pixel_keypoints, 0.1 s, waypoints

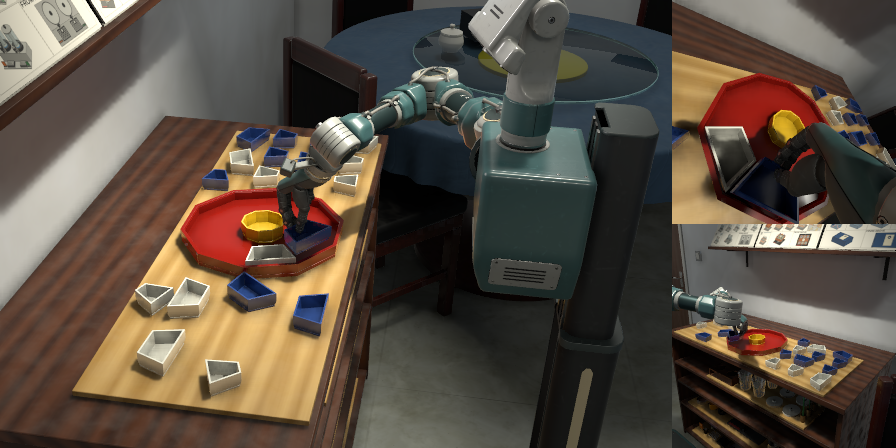R -79 3 1734, 3 91 41, -69 -28 66, 0, tips 15 39 124, 23 53 125, 6 53 124, -10 43 56, -22 42 51. Base. Camera 944, 3 -87 -49

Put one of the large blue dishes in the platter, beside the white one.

R457423503t502518493i498490496m499493497r500500500l501499501 B500500500
